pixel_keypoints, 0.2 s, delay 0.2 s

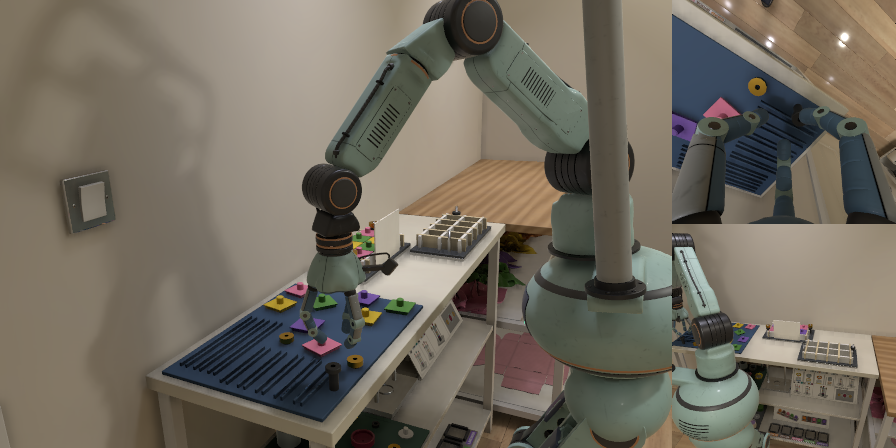R 5 186 946, 5 96 28, -44 27 -86, 41, tips 0 -29 146, 25 14 146, -24 14 147. Base. Camera 537, -4 -96 -28

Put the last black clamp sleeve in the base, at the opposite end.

R492588479504675482486703476t500501500i500500500m499500500 B500500500
